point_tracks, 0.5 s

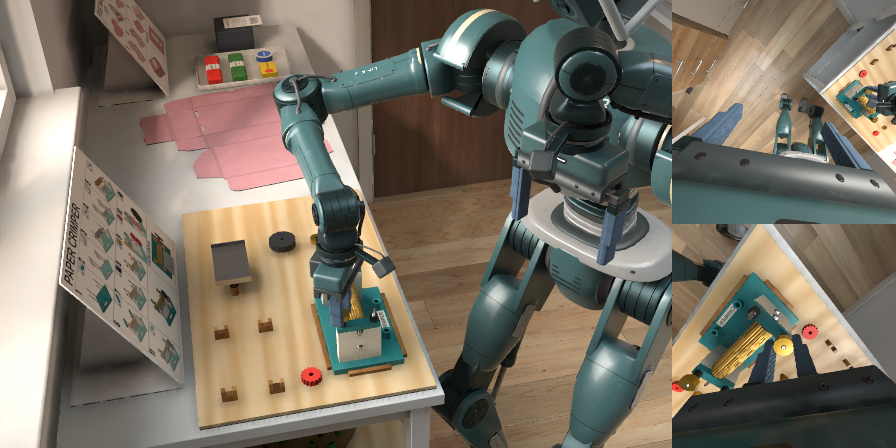R 8 148 1400, 3 81 59, -34 56 -75, 24. L 262 7 978, 4 81 58, -66 -42 63, 110. Base. Camera 1065, -4 -81 -58
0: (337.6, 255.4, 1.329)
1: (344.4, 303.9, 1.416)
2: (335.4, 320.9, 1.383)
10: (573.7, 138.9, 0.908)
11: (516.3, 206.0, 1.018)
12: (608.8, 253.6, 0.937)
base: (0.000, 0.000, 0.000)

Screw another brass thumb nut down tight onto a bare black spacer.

0: (338.3, 255.4, 1.329)
1: (350.9, 311.1, 1.401)
2: (331.0, 313.1, 1.399)
10: (573.6, 139.1, 0.907)
11: (516.3, 206.2, 1.018)
12: (608.7, 253.8, 0.937)
